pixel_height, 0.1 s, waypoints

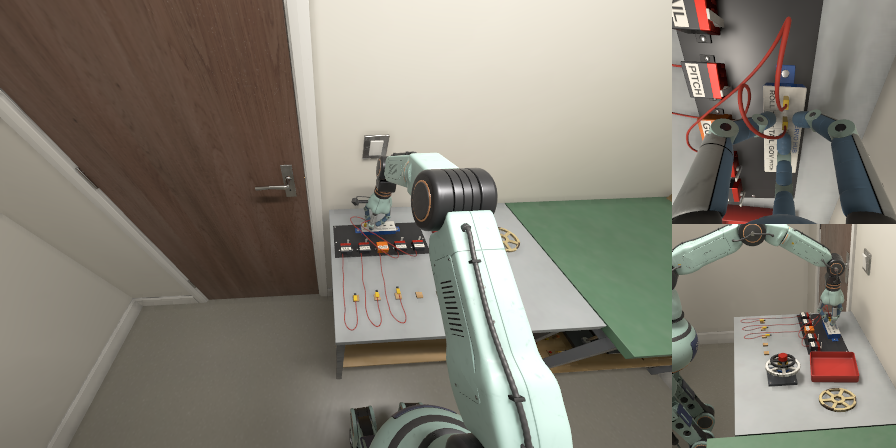R 145 644 594, -9 100 0, 40 4 92, 23, tips 0 -19 147, 17 10 146, -16 10 146. Base. Camera 688, 0 74 68, 100 0 0

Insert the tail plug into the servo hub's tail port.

R373220060500500500499t500500500i500500500m500500500 B500500500
